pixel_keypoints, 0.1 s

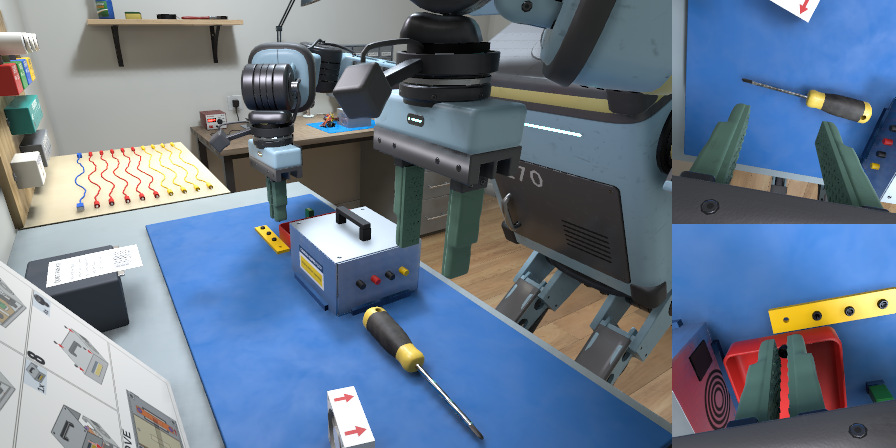R -100 -20 746, 1 92 40, -52 -33 78, 8. L 79 18 359, 1 91 41, -48 -35 80, 50. Base. Camera 365, -1 -92 -40

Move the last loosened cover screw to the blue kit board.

R436394510443497513438490505 L605310500 B500500500
